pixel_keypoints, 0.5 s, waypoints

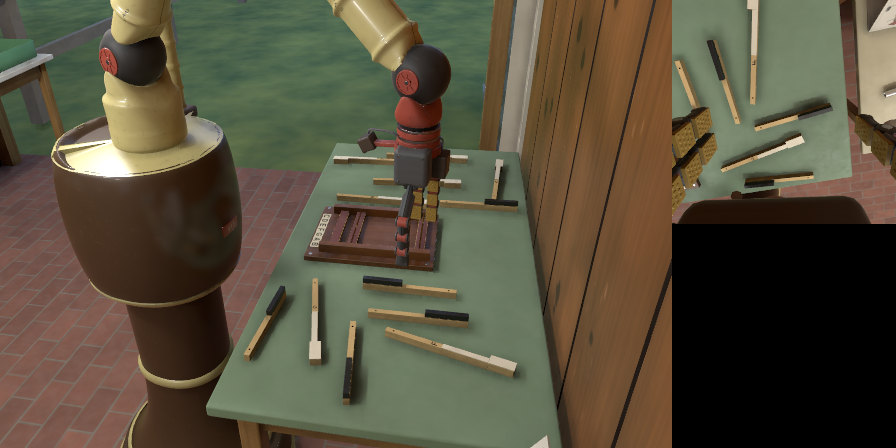R 128 28 958, 3 85 52, -35 50 -79, 132. Base. Camera 1640, -3 -85 -52

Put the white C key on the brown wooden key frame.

R579428496587492497564565497 B501526500
